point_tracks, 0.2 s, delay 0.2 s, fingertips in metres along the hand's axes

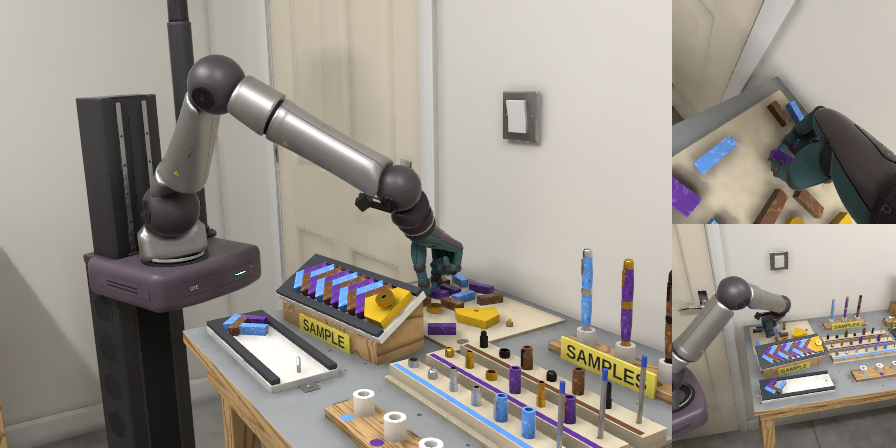R 177 118 1322, 4 97 22, 67 -19 72, 3, tips 15 33 124, 16 58 125, 6 44 72, -10 40 63, -21 39 57. Base. Camera 1295, -4 -97 -22
0: (429.8, 223.6, 1.295)
1: (427.0, 288.2, 1.313)
2: (434.1, 285.1, 1.330)
3 thumb: (0.015, 0.033, 0.124)
4 index: (0.016, 0.058, 0.125)
5 middle: (0.006, 0.044, 0.072)
6 ring: (-0.010, 0.040, 0.063)
7 little: (-0.021, 0.039, 0.057)
base: (0.000, 0.000, 0.000)

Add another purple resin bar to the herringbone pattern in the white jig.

0: (425.2, 202.2, 1.281)
1: (422.6, 267.5, 1.301)
2: (429.2, 265.0, 1.315)
3 thumb: (0.016, 0.045, 0.120)
4 index: (0.018, 0.046, 0.121)
5 middle: (0.006, 0.044, 0.068)
6 ring: (-0.010, 0.040, 0.060)
7 little: (-0.021, 0.039, 0.054)
